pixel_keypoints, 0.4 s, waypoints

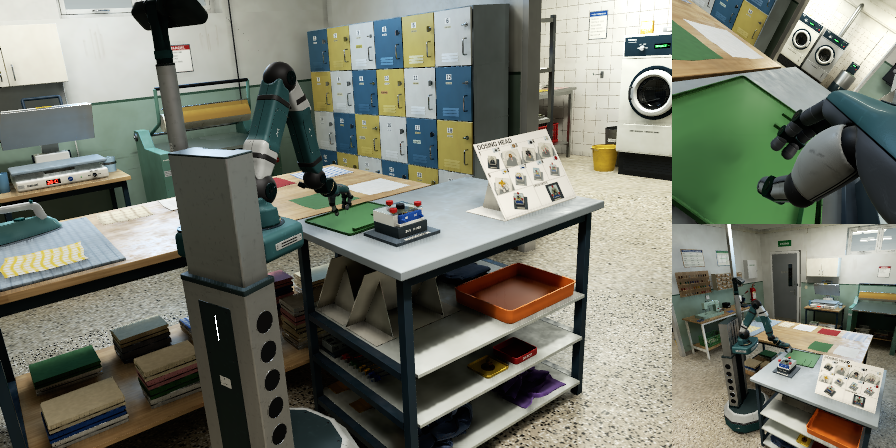R 19 -55 2050, 12 78 61, 67 -52 53, 30, tips 15 24 125, 23 69 126, 6 70 125. Base. Camera 624, -8 -95 -29

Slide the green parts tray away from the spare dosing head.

R483447517483491516491477521t500499500i500500500m500500501 B500500500
